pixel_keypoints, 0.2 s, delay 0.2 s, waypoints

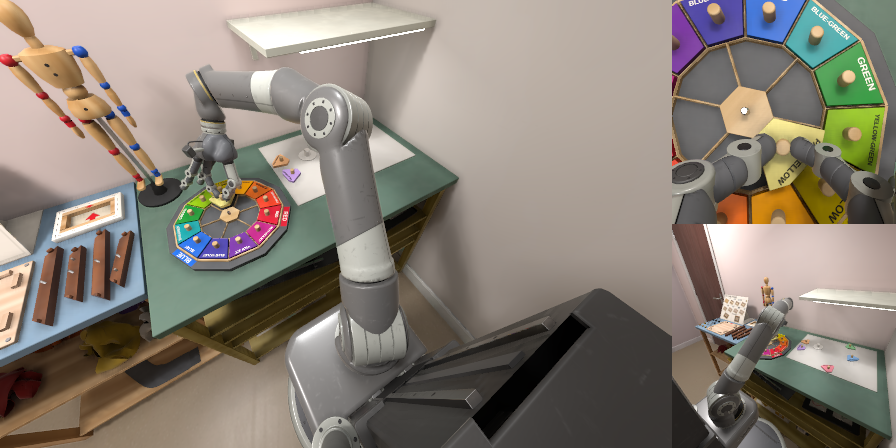R -356 -97 692, -14 87 48, -94 -28 22, 11, tips 0 -19 176, 30 111 168, 0 15 178, -30 110 168. Base. Camera 555, 0 -61 -79

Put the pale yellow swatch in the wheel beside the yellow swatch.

R382395506388455508383452504t500503499i500506495m500495498r500500500 B500500500
